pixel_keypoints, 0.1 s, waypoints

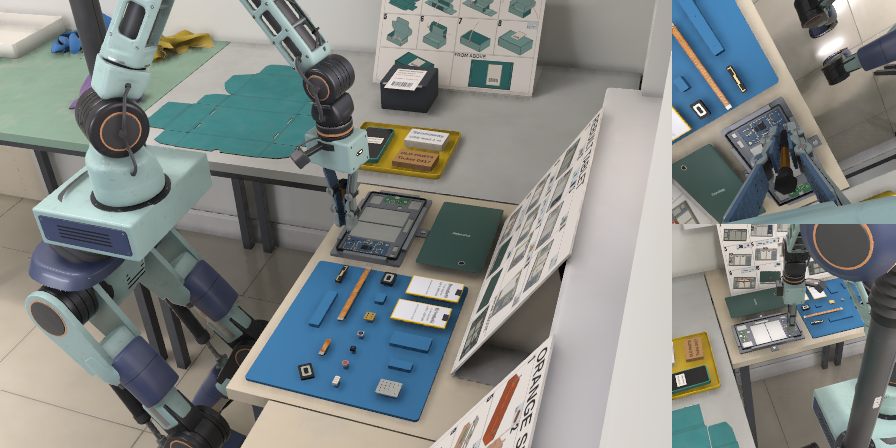R 19 -13 1422, 11 80 59, -81 -27 52, 11. Base. Camera 1642, -8 -82 -57

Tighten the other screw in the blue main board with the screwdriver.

R502408506510496502507485505 B500500500
